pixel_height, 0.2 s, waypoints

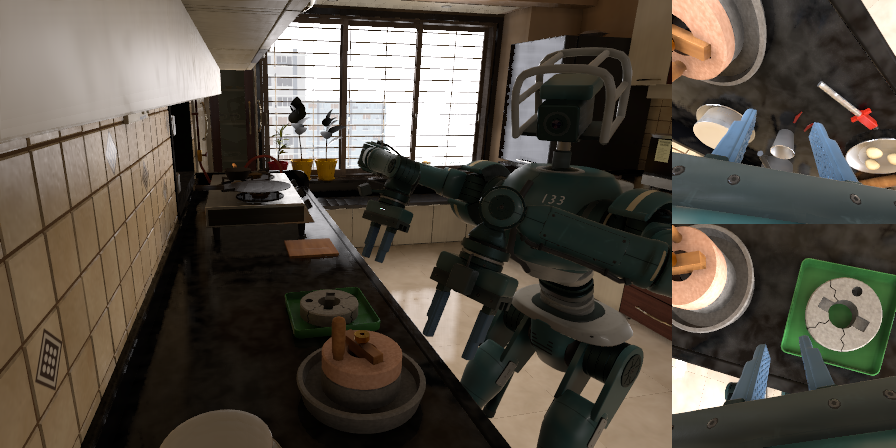R 92 362 988, -33 90 -27, -63 0 78, 34. L 174 352 597, -33 93 -17, 67 10 -74, 60. Base. Camera 552, 0 28 96, 100 -1 0

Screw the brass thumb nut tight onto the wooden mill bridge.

done
